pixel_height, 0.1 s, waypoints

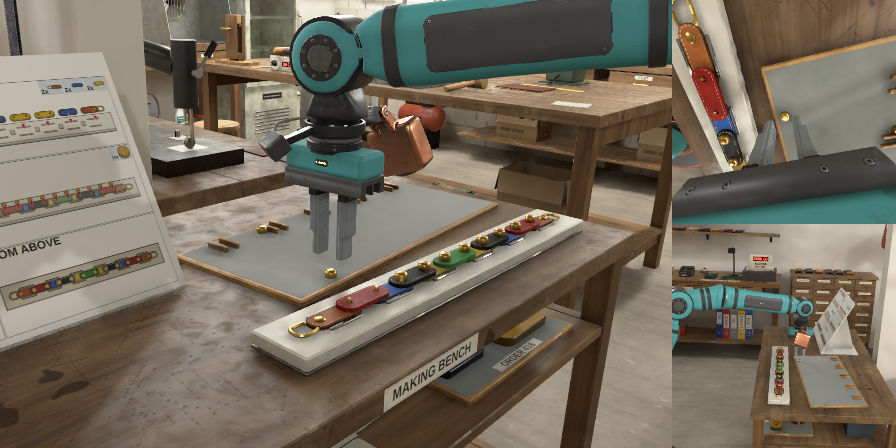R 2 282 756, 0 100 0, -80 0 60, 25. Camera 333, 1 32 95, 100 -2 0

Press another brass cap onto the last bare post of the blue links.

R331246050500500500500
